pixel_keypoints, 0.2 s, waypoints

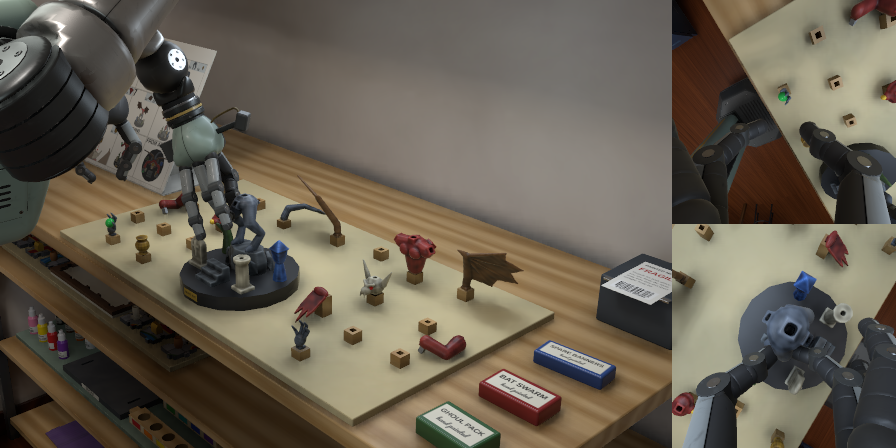R -160 -23 1377, 41 89 21, -24 33 -91, 10, tips 0 -15 144, 23 78 145, 0 13 146, -23 78 145. L -378 -85 1490, 0 92 39, 98 -8 19, 31, tips 0 25 145, 23 -103 129, 0 -24 147, -23 -103 129. Base. Camera 638, 0 -92 -39

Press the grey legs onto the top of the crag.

R351332492390436493382446490t500498500i500501500m500502500r500501500 L263315500284421500257423500t500500500i500499500m500500500 B500499500
